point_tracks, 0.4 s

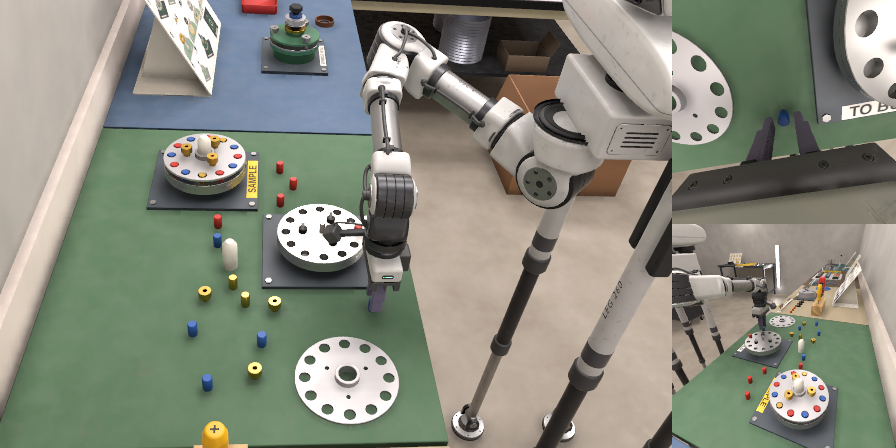R 67 126 1145, -8 75 65, -10 -66 75, 27. Base. Camera 1729, 8 -75 -65
0: (382.4, 245.4, 1.067)
1: (375.5, 306.4, 1.127)
2: (371.7, 286.1, 1.163)
base: (0.000, 0.000, 0.000)

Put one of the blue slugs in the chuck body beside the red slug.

0: (382.0, 248.7, 1.072)
1: (373.9, 303.4, 1.142)
2: (372.2, 294.7, 1.158)
